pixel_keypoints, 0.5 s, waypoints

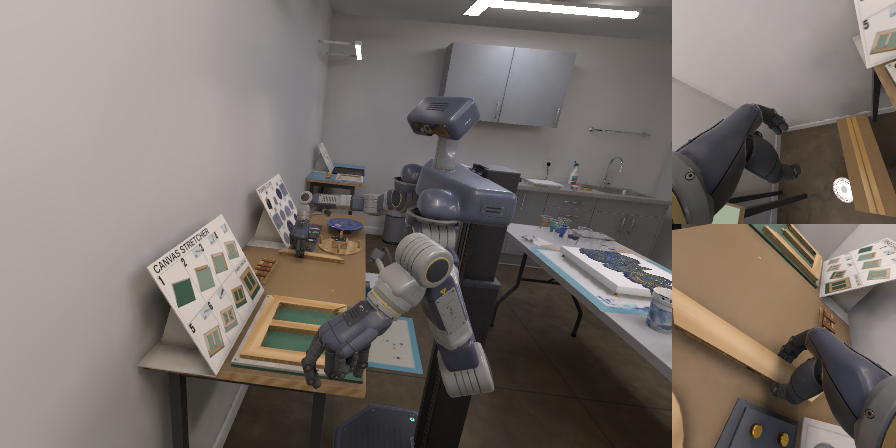R -149 125 1552, -10 95 31, -12 29 -95, 35, tips 15 20 124, 23 70 125, 6 70 125, -10 42 56, -22 42 51. L 2 246 589, -10 95 31, 94 -1 33, 58, tips 15 -10 125, 23 -83 125, 7 -83 125, -10 -40 66, -22 -39 59. Base. Camera 626, 9 -95 -31

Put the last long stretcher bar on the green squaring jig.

R472490451469528448470533456t503526493i499487497m500488496r499501500l501499500 L508626500523715502475726499t500500500i500500500m500500500r500500500l500500500 B500500500
